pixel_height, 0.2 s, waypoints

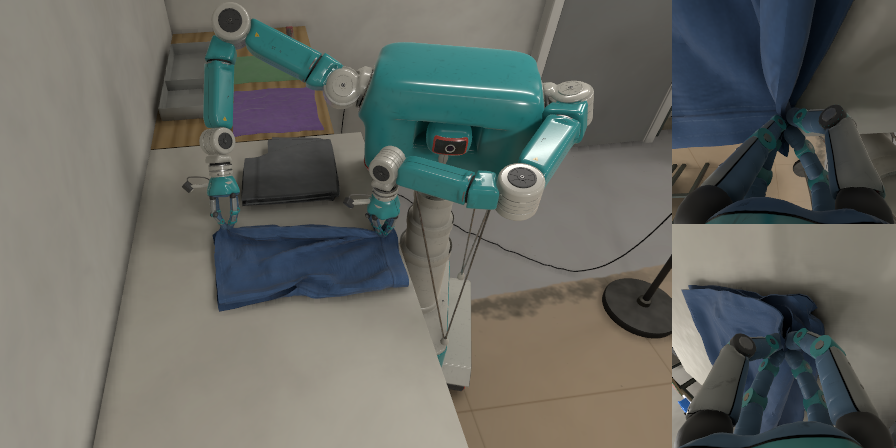R -282 904 945, 8 83 -56, 62 40 68, 4, tips 0 -9 123, 9 0 123, 0 9 123, -6 0 124. L 118 911 928, 0 100 1, -77 -1 64, 5, tips 0 12 121, 2 0 126, 0 -6 127, -9 0 117. Base. Camera 946, 0 69 72, 100 0 0

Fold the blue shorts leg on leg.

R228223037501500500496t500528478i461500462m500462464r536500461 L379230031500500500495t500476482i457500457m500546456r522500482 B500500500
